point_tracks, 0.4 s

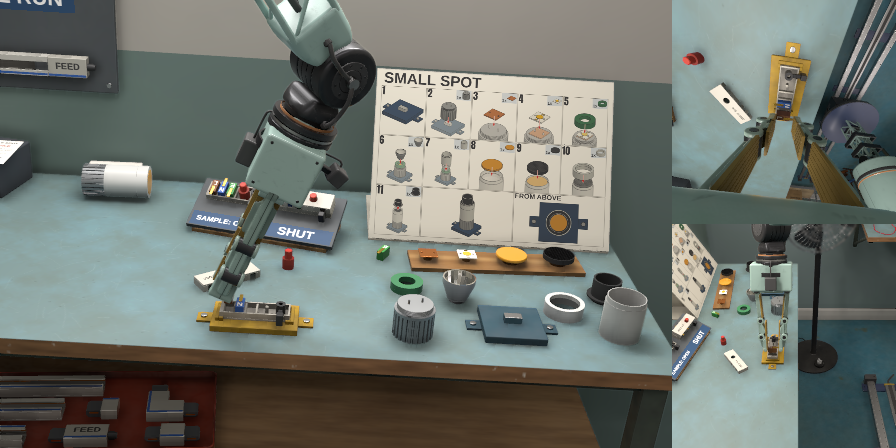R -152 74 1270, -44 81 38, -1 42 -91, 33. Camera 688, 6 -90 -42
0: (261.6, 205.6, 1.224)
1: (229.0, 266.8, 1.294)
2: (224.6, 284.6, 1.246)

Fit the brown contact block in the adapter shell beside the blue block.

0: (261.3, 208.8, 1.226)
1: (228.9, 270.3, 1.295)
2: (224.8, 287.0, 1.250)
